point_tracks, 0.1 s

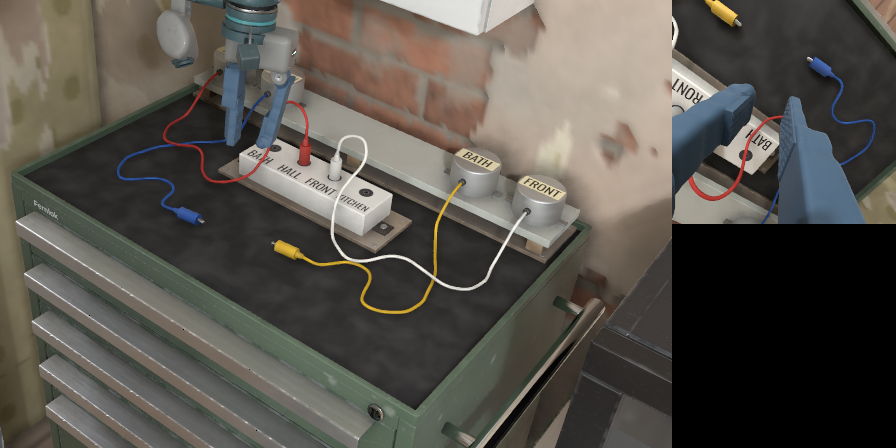R -128 -118 1205, -15 87 47, -97 -23 12, 28. Base. Camera 753, 8 -80 -60
0: (246.8, 45.5, 1.149)
1: (254.6, 137.3, 1.202)
2: (220.1, 129.4, 1.208)
base: (0.000, 0.000, 0.000)

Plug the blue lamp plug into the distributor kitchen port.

0: (230.7, 49.7, 1.167)
1: (241.9, 143.9, 1.201)
2: (205.6, 140.1, 1.199)
